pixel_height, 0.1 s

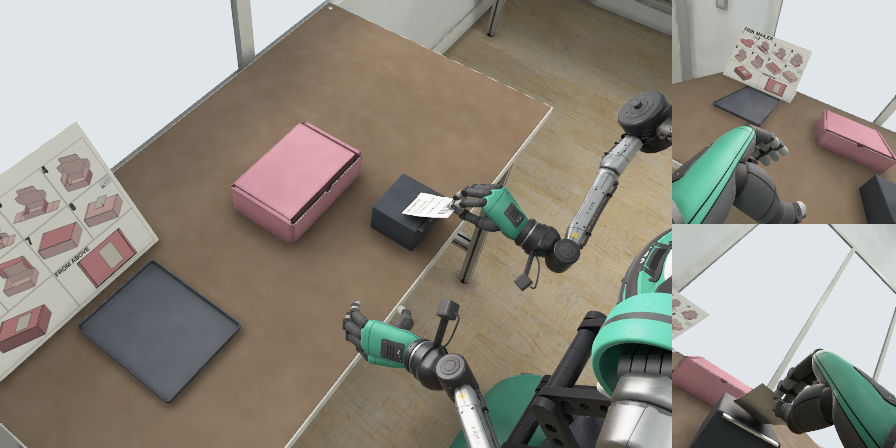R 266 1028 805, -70 50 51, -39 -87 31, 0, tips 15 40 123, 21 51 125, 4 50 125, -12 47 121, -28 49 109. L 104 1019 564, 2 58 81, 100 1 -2, 63, tips 15 -8 125, 21 -85 126, 4 -86 125, -12 -86 121, -28 -88 109. Base. Camera 1164, 2 80 59, 100 -3 0

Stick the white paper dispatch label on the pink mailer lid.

R466197178500500500500t501510497i499495498m500496498r500499499l500500500 L378310145500500500501t500500500i500500500m500500500r499500501 B500500500
